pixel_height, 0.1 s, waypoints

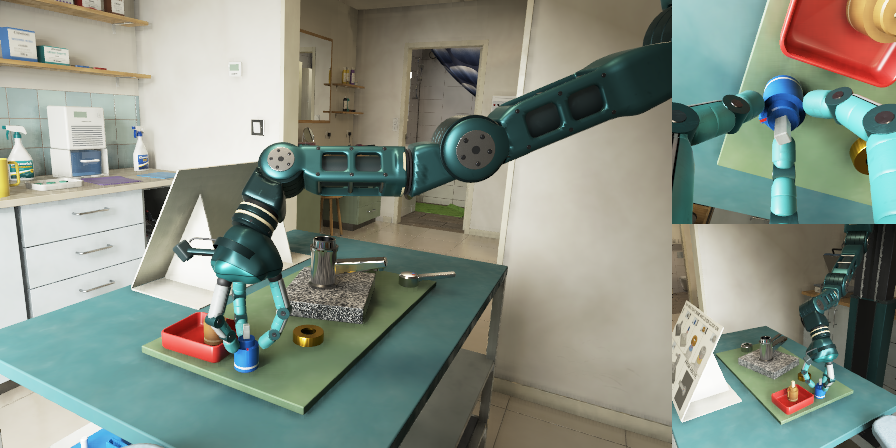R -116 310 618, 0 100 0, 60 1 80, 33, tips 0 -25 152, 21 12 153, -22 12 153. Camera 371, 1 22 97, 100 -4 0

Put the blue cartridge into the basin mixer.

R246335061500500500490t500504501i496497500m504497500
